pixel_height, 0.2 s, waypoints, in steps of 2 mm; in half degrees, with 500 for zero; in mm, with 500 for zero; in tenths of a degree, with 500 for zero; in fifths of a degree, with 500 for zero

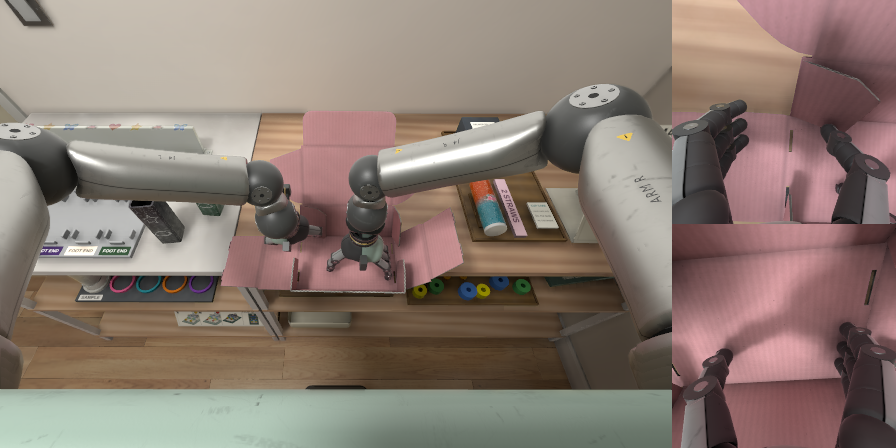R 58 683 332, 0 100 0, 100 0 -1, 123, tips 0 -71 145, 23 70 147, 0 70 147, -23 70 147. L -103 661 416, 1 90 43, 100 -1 -2, 86, tips 0 53 145, 23 -50 147, 0 -51 147, -23 -50 147. Base. Head 0 56. Camera 1561, 0 83 56, 100 0 0

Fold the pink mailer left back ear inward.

R359268433500500500497t500502501i500499500m500499501r500501500 L294232450499499500501t500500501i500499500m500500500r500499500 B500500500
